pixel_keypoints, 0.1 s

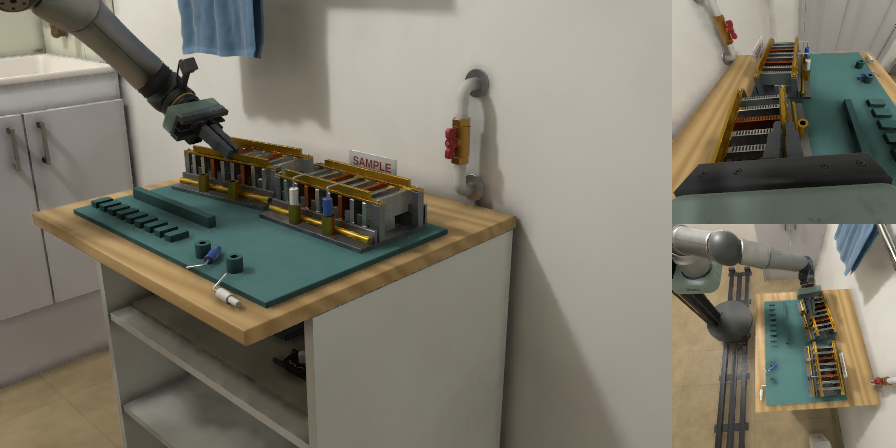R -192 -133 1303, 69 64 -34, -62 28 -74, 5. Base. Camera 400, -2 -94 -34

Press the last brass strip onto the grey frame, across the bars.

R355345501400402500392406503
